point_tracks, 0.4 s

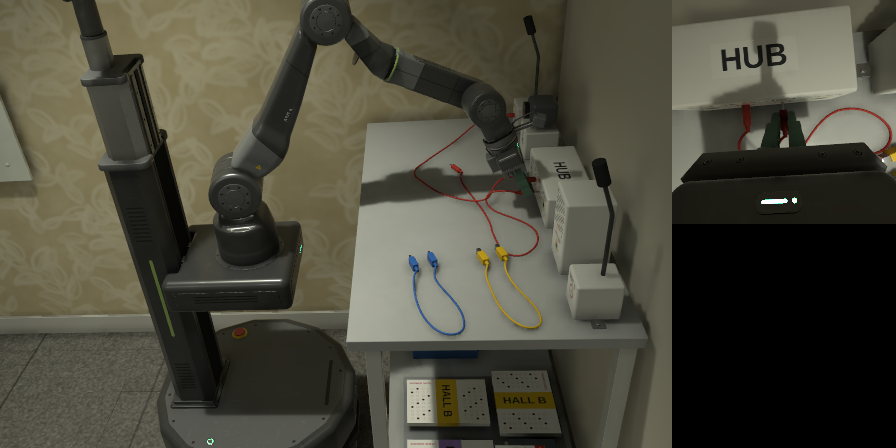R 415 -77 1481, 51 74 44, -9 56 -83, 10. Base. Camera 843, -9 -83 -55
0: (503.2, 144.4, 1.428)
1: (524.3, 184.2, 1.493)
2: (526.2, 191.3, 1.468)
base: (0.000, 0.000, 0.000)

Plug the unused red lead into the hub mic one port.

0: (505.7, 144.2, 1.427)
1: (527.1, 185.2, 1.488)
2: (528.5, 189.9, 1.472)
